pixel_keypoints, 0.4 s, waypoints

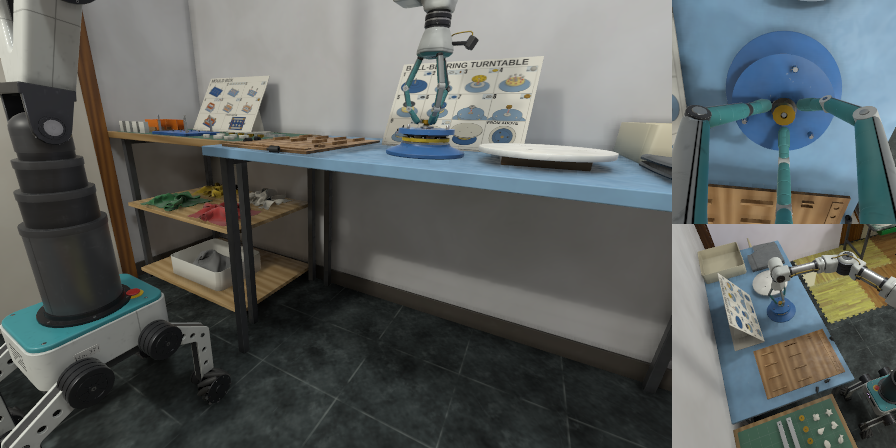R 234 -268 817, -2 95 33, -81 18 -56, 36, tips 0 -24 200, 21 12 199, -21 12 200. Base. Camera 879, 2 -94 -33

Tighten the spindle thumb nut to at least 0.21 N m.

R595266500593343491586343509t500510499i490494500m509495499 B500500500
